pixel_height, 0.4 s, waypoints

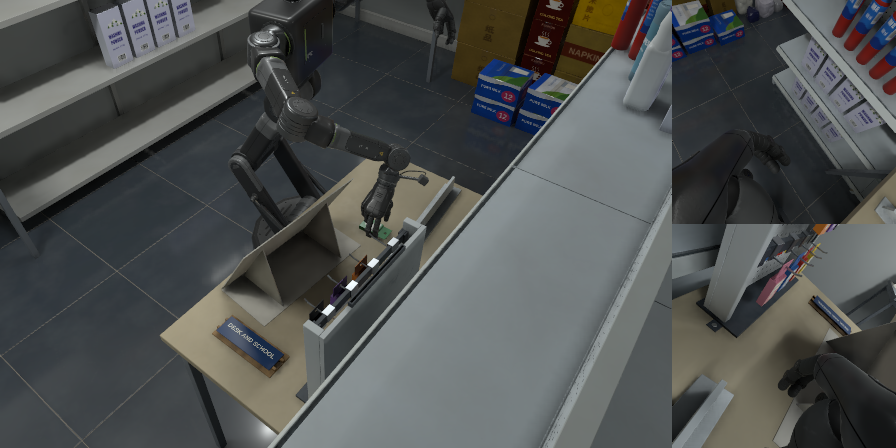R 135 1159 1124, 3 100 6, -55 7 -83, 63, tips 15 7 125, 23 85 125, 6 86 125, -10 40 66, -21 39 59. L 393 906 1838, -7 69 -72, -70 -55 -45, 63, tips 15 -7 124, 24 -86 126, 6 -85 125, -10 -40 66, -21 -39 60. Base. Camera 1279, 0 71 70, 100 0 0

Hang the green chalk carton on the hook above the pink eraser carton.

R375216059513504533500i500500500m500500500r500500500l500501499 L442037371500500500501t500500500r500500500l500500500 B500500500
